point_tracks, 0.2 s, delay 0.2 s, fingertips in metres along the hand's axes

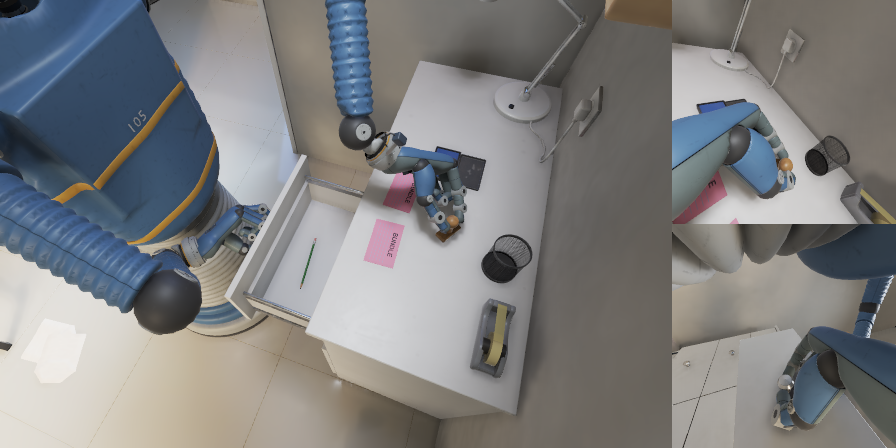R -190 32 1125, 90 23 37, 28 -96 -9, 12, tips 30 47 176, 32 99 179, 11 72 102, -19 69 90. L 281 -15 891, 40 91 15, -78 42 -47, 13, tips 27 -45 198, 29 -98 200, 11 -71 119, -18 -65 106. Camera 1057, -6 -49 -87
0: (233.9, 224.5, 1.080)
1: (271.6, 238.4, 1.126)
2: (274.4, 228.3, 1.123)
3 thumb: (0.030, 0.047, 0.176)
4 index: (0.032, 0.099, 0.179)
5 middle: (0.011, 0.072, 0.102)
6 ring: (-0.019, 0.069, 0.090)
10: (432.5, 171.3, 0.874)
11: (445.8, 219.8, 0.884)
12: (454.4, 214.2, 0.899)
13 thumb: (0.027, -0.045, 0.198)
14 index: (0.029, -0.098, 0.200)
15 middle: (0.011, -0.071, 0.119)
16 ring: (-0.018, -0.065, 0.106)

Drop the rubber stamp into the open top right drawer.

0: (231.8, 223.5, 1.079)
1: (270.1, 235.3, 1.126)
2: (271.8, 229.1, 1.124)
3 thumb: (0.031, 0.066, 0.169)
4 index: (0.035, 0.081, 0.169)
5 middle: (0.011, 0.072, 0.101)
10: (429.6, 162.2, 0.851)
11: (445.1, 210.8, 0.864)
12: (450.5, 207.5, 0.874)
13 thumb: (0.027, -0.055, 0.196)
14 index: (0.030, -0.088, 0.197)
15 middle: (0.011, -0.070, 0.110)
16 ring: (-0.018, -0.065, 0.098)
